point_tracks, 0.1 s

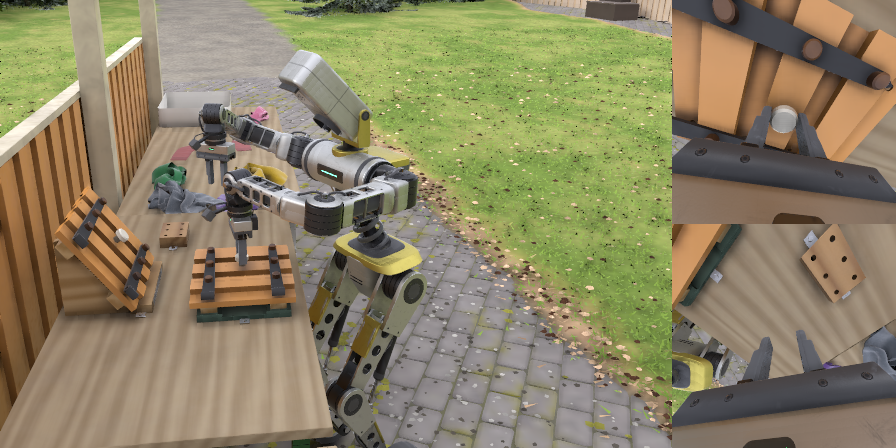R -365 -133 2018, -1 93 37, -93 -14 34, 34. L -251 86 1738, -1 93 37, -28 -35 89, 35. Base. Camera 818, 1 -93 -37
0: (214.3, 141.8, 1.974)
1: (224.3, 180.8, 2.009)
2: (209.0, 178.7, 2.027)
10: (238.6, 213.3, 1.694)
11: (239.1, 251.4, 1.763)
12: (242.1, 259.7, 1.714)
base: (0.000, 0.000, 0.000)

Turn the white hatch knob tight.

0: (214.3, 141.7, 1.974)
1: (224.2, 180.8, 2.008)
2: (208.9, 178.6, 2.027)
10: (238.6, 213.3, 1.694)
11: (243.2, 251.9, 1.760)
12: (238.0, 259.2, 1.716)
